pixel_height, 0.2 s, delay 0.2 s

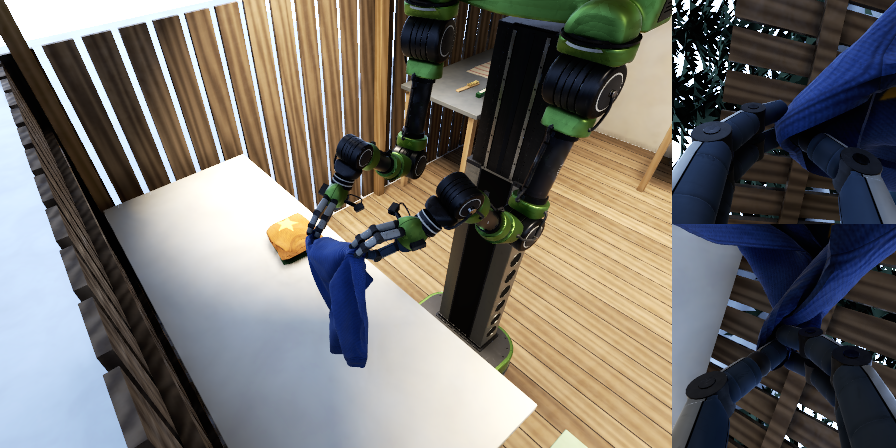R -95 724 791, -50 42 -76, 3 -87 -50, 0, tips 0 -5 145, 12 3 148, -12 6 147. L 16 609 603, -94 5 -34, 1 99 14, 0, tips 0 6 146, 12 -6 148, -12 -5 147. Base. Camera 1134, -4 66 75, 100 5 0

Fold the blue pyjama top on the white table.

R317239394476518477500t500524486i500479488m500480489 L354243541497496502500t500474485i500522488m500521489 B500500500
